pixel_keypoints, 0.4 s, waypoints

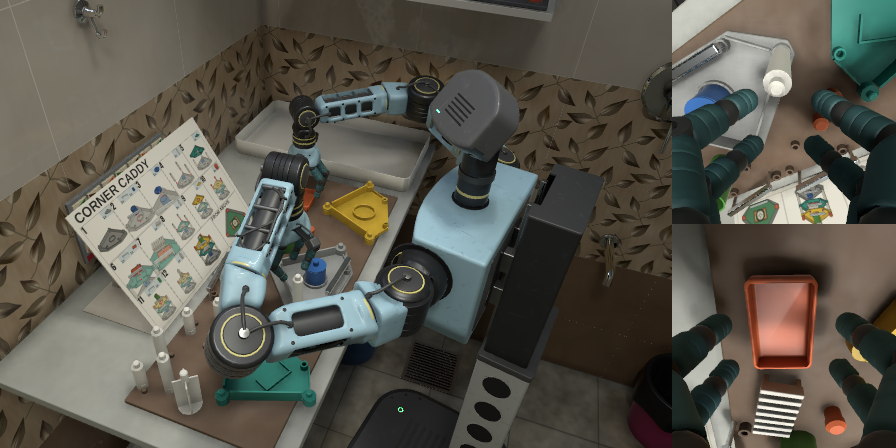R -86 -100 1464, -4 78 62, 96 21 -21, 67, tips 19 -42 131, 19 42 131, -19 42 131, -19 -42 131. L -93 81 1077, -3 77 64, -79 38 -49, 34, tips 19 25 130, 19 -25 131, -19 -23 130, -19 23 130. Base. Camera 904, 4 -78 -63

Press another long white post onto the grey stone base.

R468386500451438501484449500t500500500i500500500m500500500r500500500 L404489452393569456423556454t500500500i500499500m500499500r500501500 B500500500
